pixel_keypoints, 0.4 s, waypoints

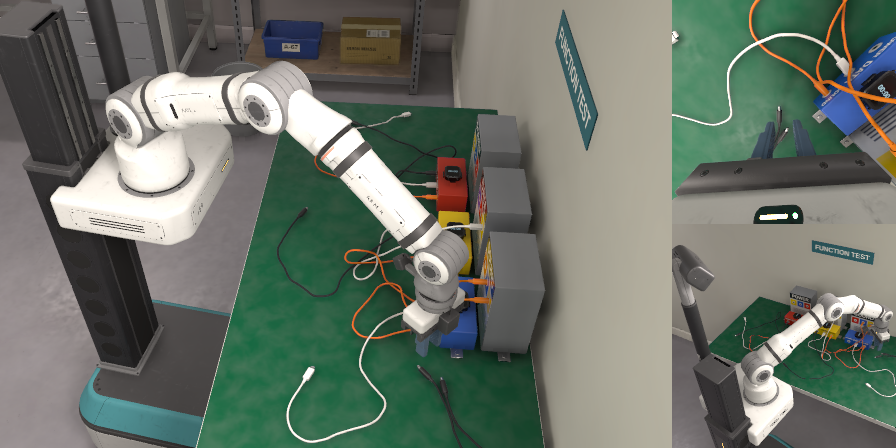R 168 217 1254, 0 73 68, 74 -46 49, 25. Base. Camera 1090, 0 -73 -68

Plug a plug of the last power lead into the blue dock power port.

R594658530579728529597710527 B500500500
